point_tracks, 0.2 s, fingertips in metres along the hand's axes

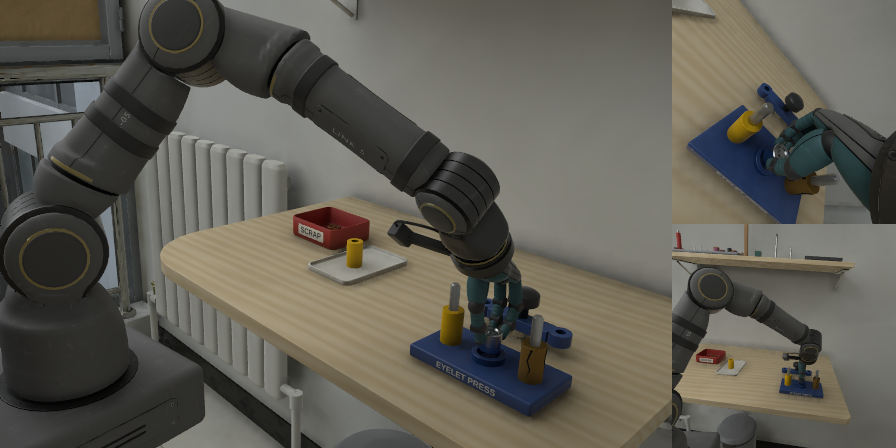R 181 126 743, -3 95 31, 74 -19 65, 18, tips 13 23 104, 18 53 105, 4 54 105. Base. Camera 1255, 2 -95 -32
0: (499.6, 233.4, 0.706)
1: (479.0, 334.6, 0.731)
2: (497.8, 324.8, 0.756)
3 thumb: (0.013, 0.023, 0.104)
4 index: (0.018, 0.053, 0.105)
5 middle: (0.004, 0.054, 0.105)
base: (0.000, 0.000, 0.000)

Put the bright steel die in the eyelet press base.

0: (498.3, 241.2, 0.709)
1: (481.6, 339.9, 0.738)
2: (493.1, 333.7, 0.754)
3 thumb: (0.015, 0.044, 0.097)
4 index: (0.017, 0.041, 0.101)
5 middle: (0.004, 0.046, 0.102)
